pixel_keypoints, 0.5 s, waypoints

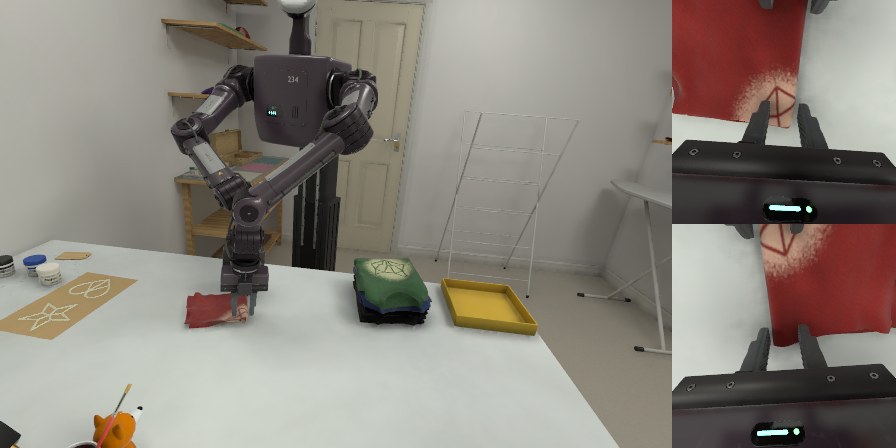R -266 183 977, -11 97 23, -96 -4 -27, 32. L -238 220 880, -15 90 40, 96 4 27, 32. Base. Camera 548, 7 -94 -34

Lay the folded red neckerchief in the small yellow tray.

R409540504 L409573505 B500500500
